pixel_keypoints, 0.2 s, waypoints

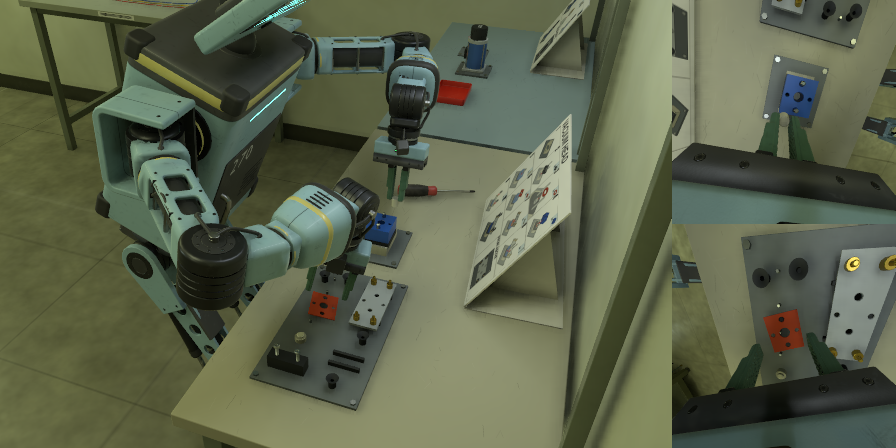R -16 125 1210, -22 78 59, 97 26 2, 62. L 133 -66 1379, -8 91 40, -94 -20 28, 14. Base. Camera 856, 1 -82 -57

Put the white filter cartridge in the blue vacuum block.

R505524500 L552391492542467491551470494 B500500500
